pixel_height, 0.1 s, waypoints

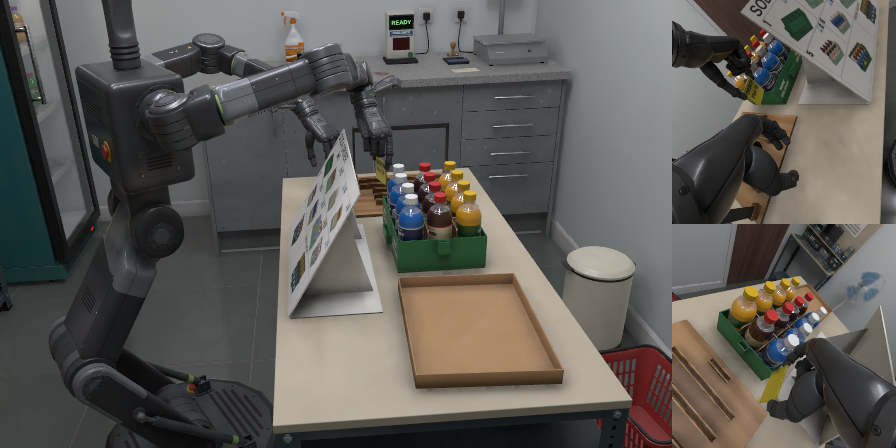R 94 568 1575, 1 100 6, 36 5 -93, 37, tips 15 12 125, 15 82 125, 6 45 63, -10 42 56, -22 42 51. L -64 617 1694, 0 100 0, -75 0 66, 40, tips 15 -19 124, 24 -74 126, 6 -74 125, -10 -41 66, -22 -39 59. Base. Camera 731, -2 43 90, 100 4 0

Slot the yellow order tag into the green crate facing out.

R378161164500520500486t501512499i501489499m500500500r501499501l500500500 L320164114t500500500m500500500r500500500l501500500 B500500500
